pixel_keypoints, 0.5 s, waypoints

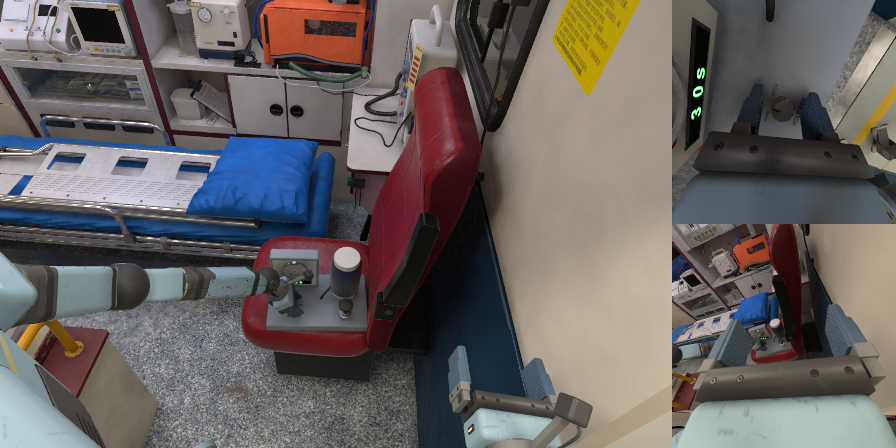R 213 190 553, 8 -68 73, 98 17 5, 94. L -127 256 1311, 42 55 72, 17 73 -66, 47. Camera 1205, 3 -68 -73

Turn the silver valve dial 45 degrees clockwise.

R679856499 L430584464453634455450590477
